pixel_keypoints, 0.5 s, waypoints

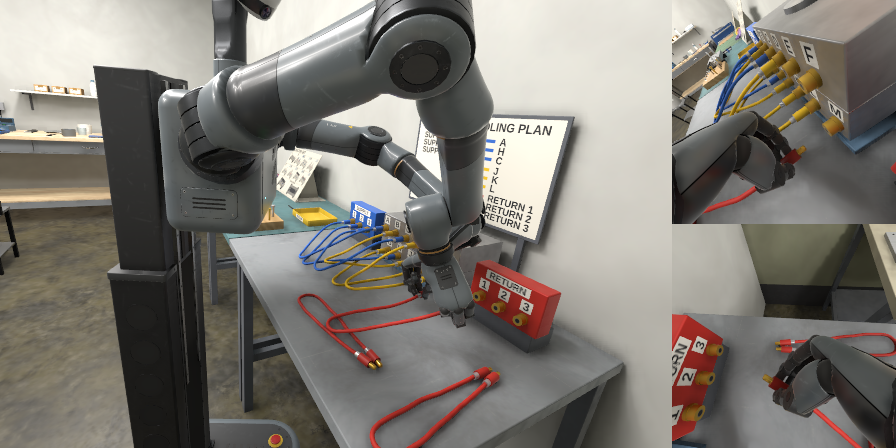R 251 171 682, 28 56 78, 17 77 -61, 10, tips 16 34 123, 25 61 125, 6 61 124, -13 42 57. L 225 179 859, 7 96 26, 44 20 -87, 9, tips 18 -37 122, 25 -64 124, 6 -60 125, -13 -42 57. Base. Camera 1279, 8 -95 -30

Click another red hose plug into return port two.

R619584502617615497621628506t505533485i498481492m500484492r500499501 L593532521596597524591593515t504471487i499515495m500516492r500501501 B500500500
